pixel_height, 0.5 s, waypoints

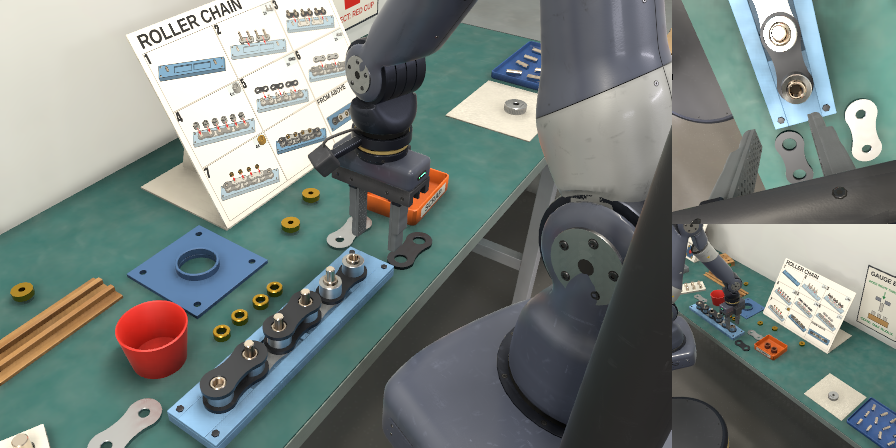R 52 514 656, 0 100 -2, -81 1 59, 44. Base. Camera 593, 0 61 80, 100 0 0

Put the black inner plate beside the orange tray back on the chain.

R411218057501500499500 B500500500
